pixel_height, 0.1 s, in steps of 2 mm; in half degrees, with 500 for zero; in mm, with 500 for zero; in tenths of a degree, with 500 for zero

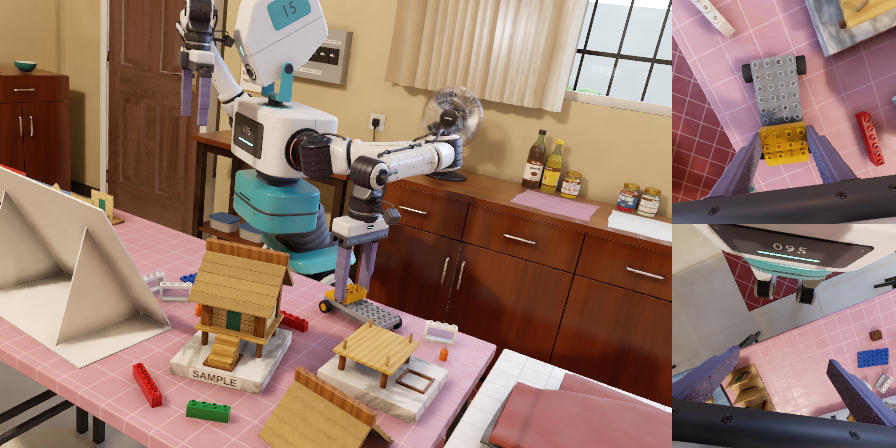R -337 253 1512, 0 100 0, 51 0 -86, 128. L 101 515 1130, 0 100 0, -70 0 -71, 62. Base. Camera 1371, 4 31 95, 99 -13 0

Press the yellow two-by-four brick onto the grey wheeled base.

L351290427500500500490 B500500500
